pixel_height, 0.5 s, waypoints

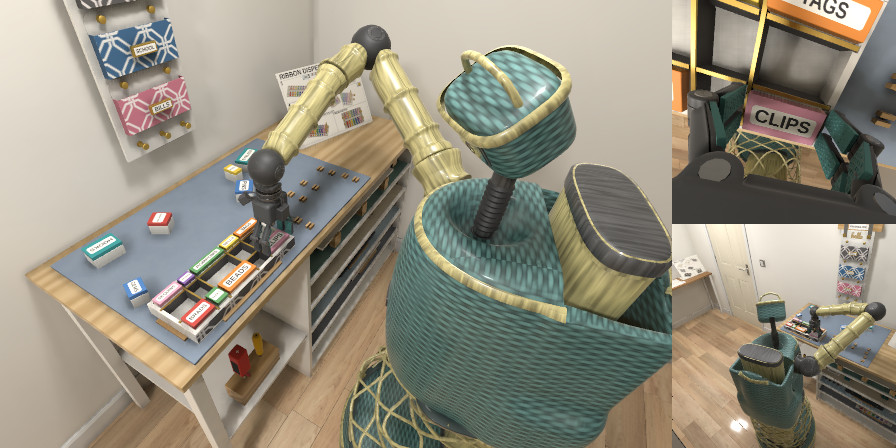R -150 705 743, 0 100 0, 50 0 87, 89. Base. Camera 768, 2 66 75, 100 -3 0

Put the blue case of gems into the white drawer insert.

R265232092500502500467 B500500500
